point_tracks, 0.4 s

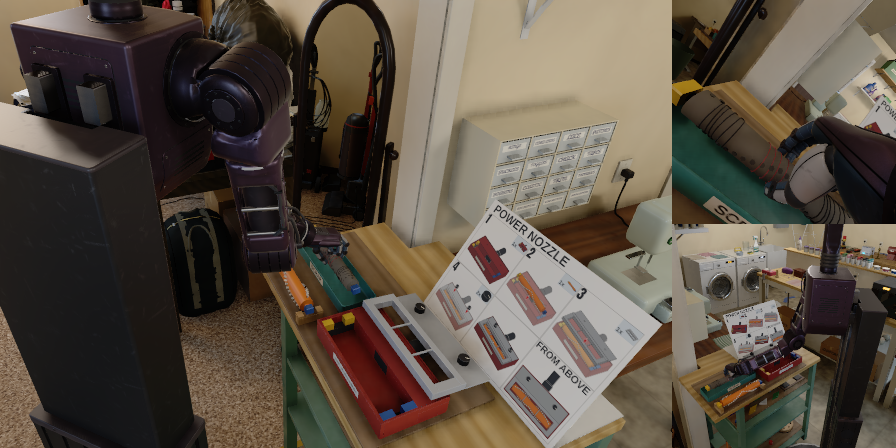R -10 80 1288, 21 74 64, 88 -42 21, 27, tips 12 20 105, 19 59 105, 5 59 105, -9 36 47, -18 35 43. Base. Camera 854, 4 -83 -56
0: (320.0, 219.2, 1.211)
1: (322.6, 259.8, 1.283)
2: (339.4, 251.5, 1.293)
3: (0.012, 0.020, 0.105)
4: (0.019, 0.059, 0.105)
5: (0.005, 0.059, 0.105)
6: (-0.009, 0.036, 0.047)
7: (-0.018, 0.035, 0.043)
base: (0.000, 0.000, 0.000)

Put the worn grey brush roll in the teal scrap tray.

0: (319.9, 230.6, 1.229)
1: (325.1, 268.6, 1.302)
2: (336.3, 263.0, 1.309)
3: (0.015, 0.043, 0.098)
4: (0.018, 0.047, 0.103)
5: (0.005, 0.049, 0.102)
6: (-0.009, 0.035, 0.047)
